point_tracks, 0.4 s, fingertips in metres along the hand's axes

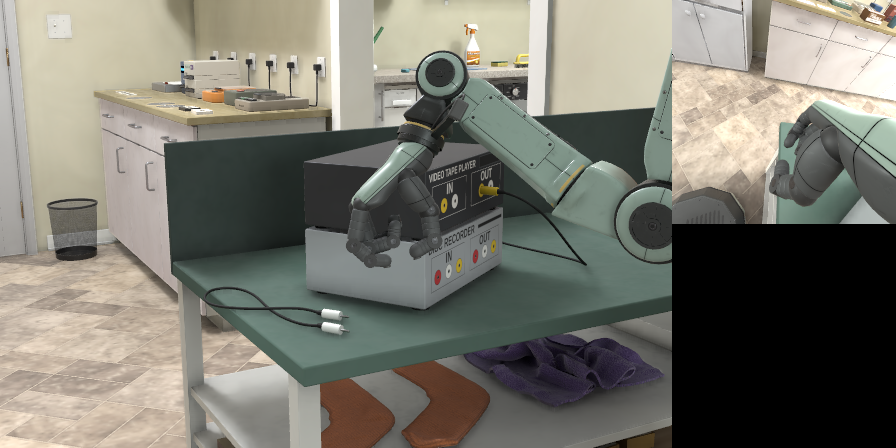R 89 55 1184, 25 97 -6, -97 25 -5, 12, tips 22 34 129, 23 79 130, 8 52 89, -13 49 79. Base. Camera 440, -2 -98 -22
0: (378.6, 177.5, 1.191)
1: (413.3, 260.8, 1.185)
2: (390.2, 266.9, 1.183)
3 thumb: (0.022, 0.034, 0.129)
4 index: (0.023, 0.079, 0.130)
5 middle: (0.008, 0.052, 0.089)
6 ring: (-0.013, 0.049, 0.079)
base: (0.000, 0.000, 0.000)

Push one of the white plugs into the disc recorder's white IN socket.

0: (338.2, 190.4, 1.195)
1: (375.4, 271.6, 1.201)
2: (354.3, 278.8, 1.190)
3 thumb: (0.022, 0.033, 0.129)
4 index: (0.023, 0.078, 0.130)
